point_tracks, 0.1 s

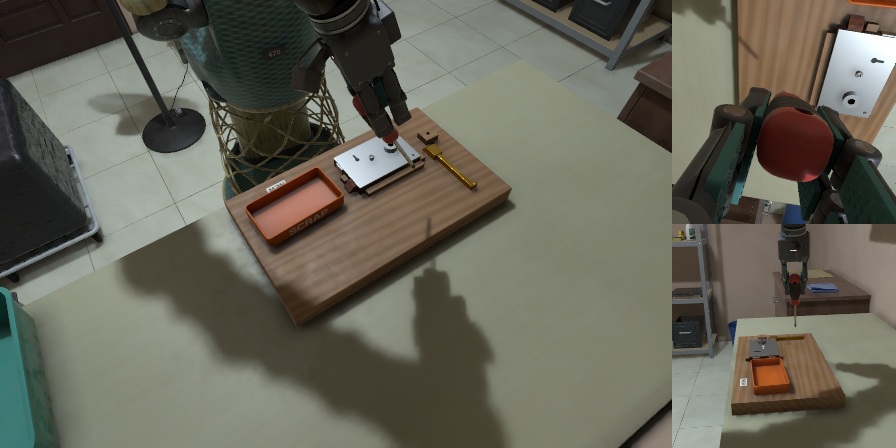R 63 -154 553, 38 42 83, -39 -74 55, 31. Base. Camera 640, -6 -57 -82
0: (351.0, 37.1, 0.454)
1: (390.7, 119.1, 0.539)
2: (373.5, 97.1, 0.567)
base: (0.000, 0.000, 0.000)

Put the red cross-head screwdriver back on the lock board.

0: (308.7, 100.7, 0.468)
1: (369.9, 147.6, 0.553)
2: (363.6, 138.3, 0.564)
